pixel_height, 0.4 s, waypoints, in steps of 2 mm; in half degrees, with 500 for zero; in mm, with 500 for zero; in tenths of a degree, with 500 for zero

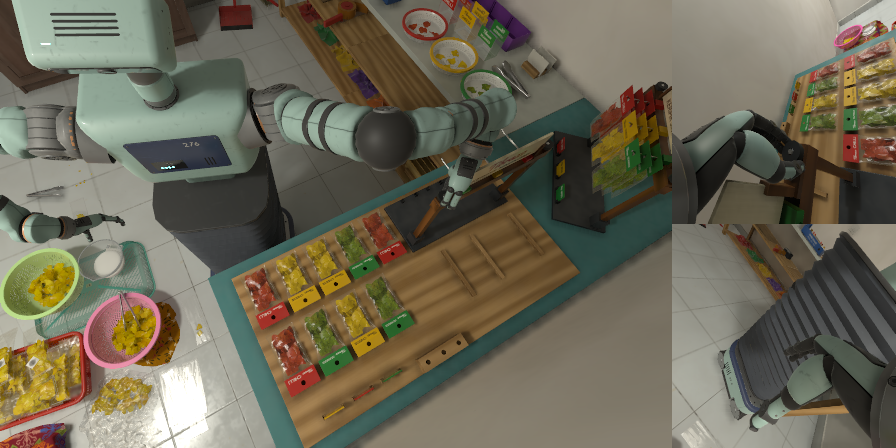R -693 1007 411, 0 100 -1, 77 1 63, 81, tips 13 -10 103, 18 89 104, 3 90 105. L 285 669 375, -1 100 0, 26 0 97, 25, tips 15 -20 104, 17 -60 106, 3 -56 105. Base. Camera 1749, 4 91 41, 100 -4 0

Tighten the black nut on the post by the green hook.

R104230371 L445194540500408500507t500503500i500497500m500495500 B500500500
